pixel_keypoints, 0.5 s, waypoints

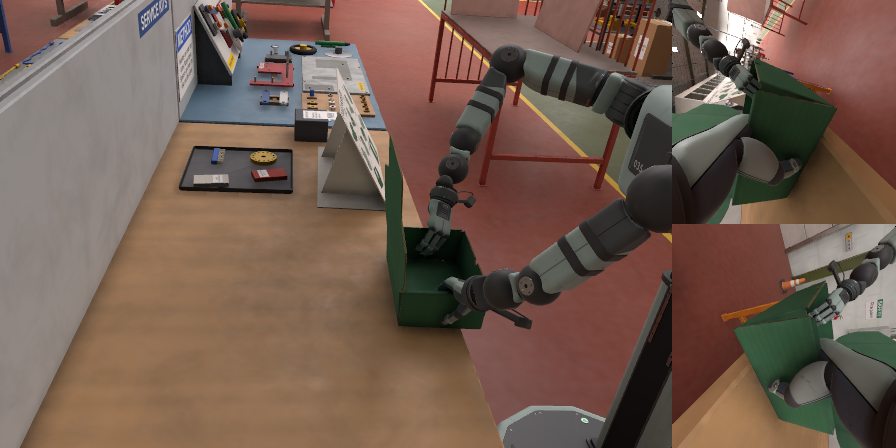R 207 61 1380, -47 78 41, 4 48 -88, 3, tips 12 29 103, 17 44 105, 3 45 105, -10 45 102. L 213 181 1173, -45 71 54, 2 61 -79, 5, tips 13 -27 103, 17 -44 103, 4 -46 103, -10 -48 101. Base. Camera 747, 7 -87 -49

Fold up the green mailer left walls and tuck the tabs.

R615477501586536499587541503t506535479i499479488m501490495r500496498 L642590494605647506605635501t503475490i500510496m500504499r500502499 B500500500
